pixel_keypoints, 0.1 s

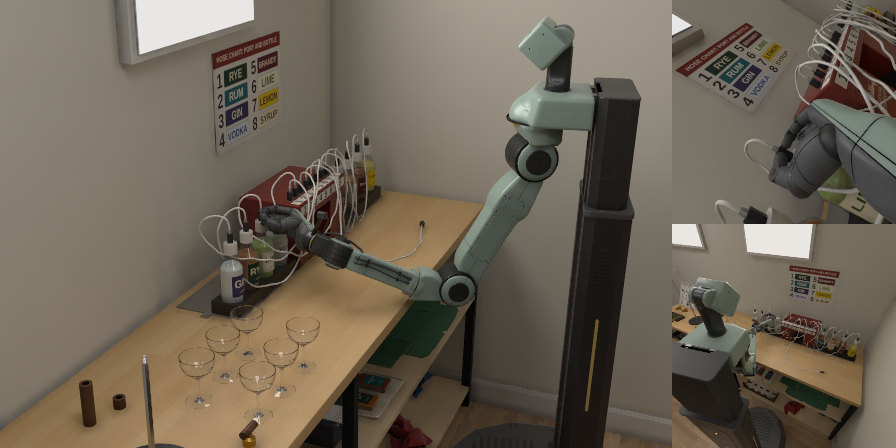R -213 -23 2555, -99 -17 -1, 5 -37 93, 3, tips 27 40 130, 25 71 131, 8 54 76, -13 51 68. Base. Camera 1125, 0 -93 -37

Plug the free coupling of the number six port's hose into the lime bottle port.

R465497500423489499424484502t498494499i499505499m500500506r500499505 B500500500
